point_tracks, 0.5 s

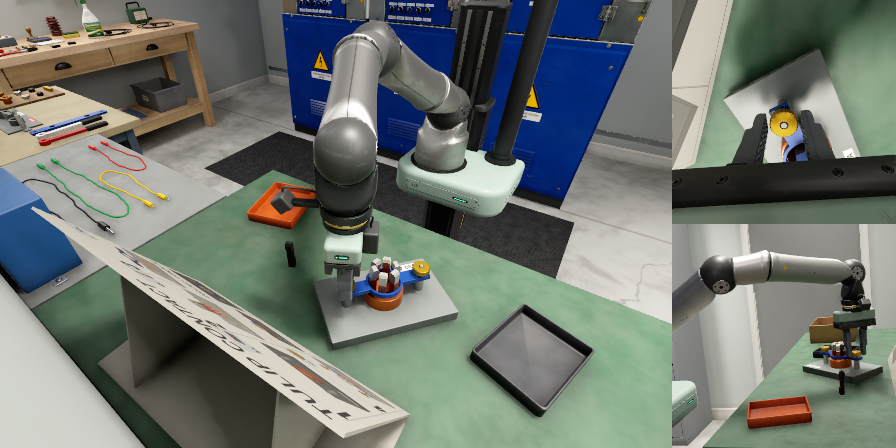R 16 91 551, 2 79 62, 12 -62 78, 34. Camera 486, -2 -79 -62
0: (345.0, 220.7, 0.477)
1: (343.8, 294.9, 0.530)
2: (347.1, 269.1, 0.572)

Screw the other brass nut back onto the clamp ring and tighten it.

0: (345.1, 220.8, 0.476)
1: (346.8, 286.4, 0.543)
2: (344.1, 277.0, 0.558)
